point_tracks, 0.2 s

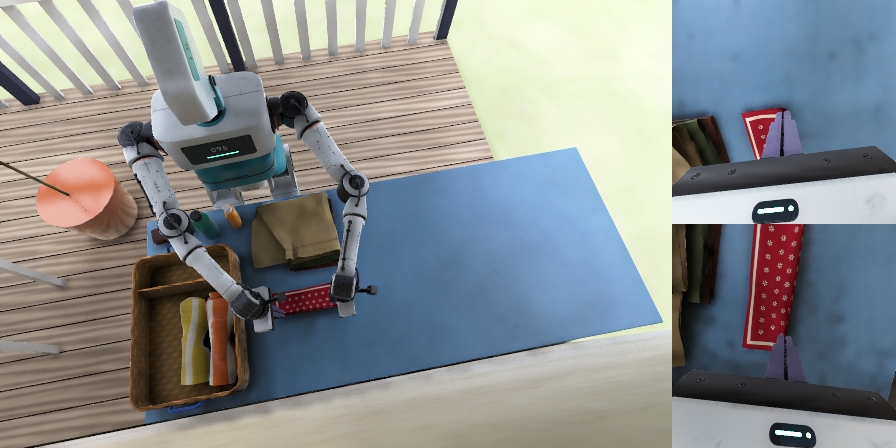R -188 303 1247, 23 33 92, 18 91 -37, 2. L 28 267 1257, 3 37 93, 17 91 -37, 2. Base. Camera 1296, -3 -37 -93
0: (264.6, 309.3, 1.137)
1: (278.7, 310.1, 1.251)
2: (279.5, 316.6, 1.243)
10: (342.9, 295.1, 1.146)
11: (343.7, 305.0, 1.253)
12: (342.6, 298.6, 1.261)
base: (0.000, 0.000, 0.000)

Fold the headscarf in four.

0: (264.5, 309.3, 1.136)
1: (278.6, 310.4, 1.250)
2: (279.3, 316.4, 1.243)
10: (342.7, 295.1, 1.146)
11: (343.5, 304.8, 1.253)
12: (342.4, 299.0, 1.261)
